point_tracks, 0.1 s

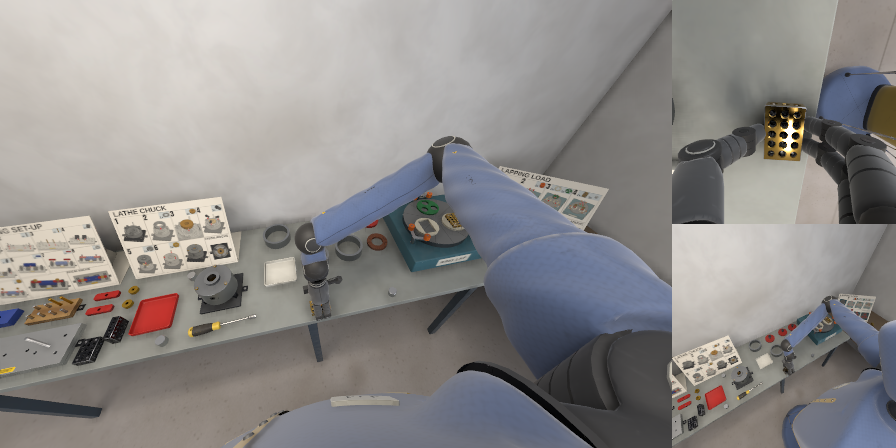R -61 306 856, 0 69 73, 26 70 -66, 45, tips 0 -34 176, 15 33 178, -15 33 178. Base. Head -12 46. Camera 857, 0 -69 -72
0: (317.2, 288.1, 0.769)
1: (317.2, 295.4, 0.877)
2: (320.9, 311.2, 0.834)
3: (0.000, -0.034, 0.176)
4: (0.015, 0.033, 0.178)
5: (-0.015, 0.033, 0.178)
base: (0.000, 0.000, 0.000)
head: (-0.211, 0.803)

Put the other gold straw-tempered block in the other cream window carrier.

0: (317.6, 286.6, 0.764)
1: (318.0, 295.9, 0.867)
2: (320.7, 308.2, 0.834)
3: (0.000, -0.010, 0.168)
4: (0.015, 0.015, 0.173)
5: (-0.015, 0.013, 0.172)
head: (-0.208, 0.804)
